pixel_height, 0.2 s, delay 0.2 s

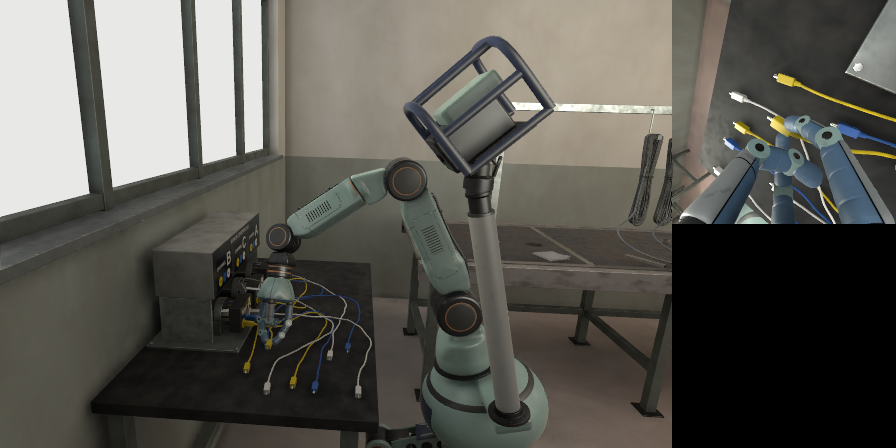R -149 532 947, -8 91 -41, 17 41 89, 19, tips 0 29 102, 13 2 149, -11 5 150. Base. Camera 599, 1 24 97, 100 -3 0

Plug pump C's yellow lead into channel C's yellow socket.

R270308126499532499485i481497491m519497491 B500500500
